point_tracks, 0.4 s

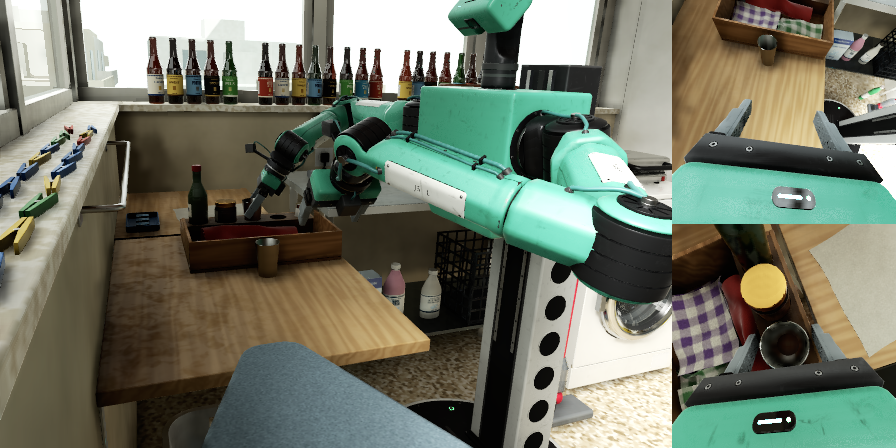R -239 -41 1435, -57 80 15, -15 -29 94, 76. L -12 -14 943, -27 48 83, 94 -6 34, 89. Camera 450, 3 -96 -28
0: (272.6, 172.8, 1.416)
1: (248.4, 213.1, 1.389)
2: (248.6, 203.9, 1.480)
10: (347.2, 178.6, 0.843)
11: (356.2, 213.4, 0.961)
12: (299.3, 217.0, 0.925)

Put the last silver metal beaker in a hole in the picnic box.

0: (279.7, 161.1, 1.411)
1: (255.5, 201.3, 1.384)
2: (255.3, 192.8, 1.475)
10: (347.2, 178.7, 0.843)
11: (356.2, 213.5, 0.961)
12: (299.3, 217.0, 0.924)
